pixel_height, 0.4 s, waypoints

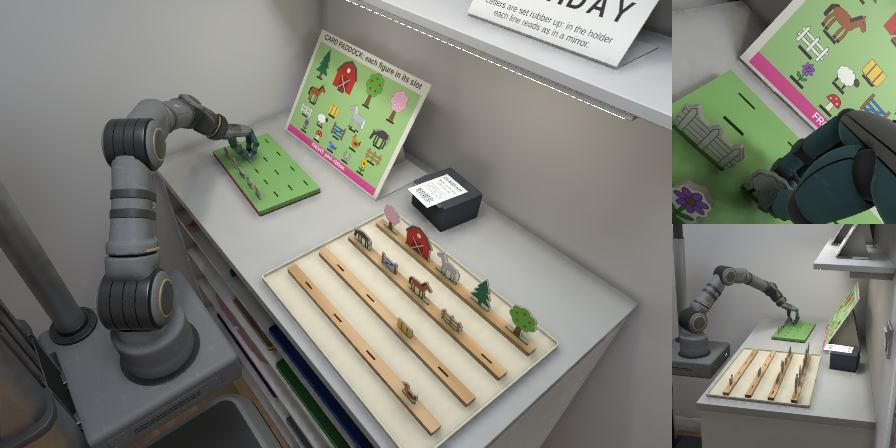R -250 730 1067, 10 99 8, 86 -13 50, 1, tips 12 32 104, 17 46 106, 3 46 105. Base. Camera 769, -1 68 73, 100 1 0

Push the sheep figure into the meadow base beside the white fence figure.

R245152039500499500512t501493500i500508500m500507500 B500500500
